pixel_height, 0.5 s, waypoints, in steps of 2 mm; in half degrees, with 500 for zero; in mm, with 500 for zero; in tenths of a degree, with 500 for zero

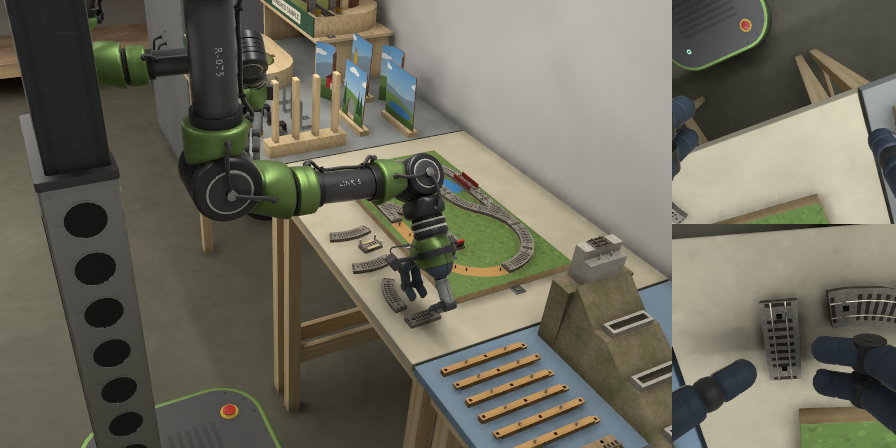R 191 783 921, 1 100 -2, -45 2 89, 33, tips 0 -25 130, 12 25 131, -12 25 131. L -153 690 1362, 0 100 0, 3 0 100, 116, tips 0 67 145, 12 -66 146, -12 -66 146. Base. Camera 1663, 2 55 83, 100 -4 0

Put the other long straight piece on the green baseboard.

R424305440500500500499t500500500i500500500m500500500 L242136487501505500501t500500500i500500500m500499500 B500500500
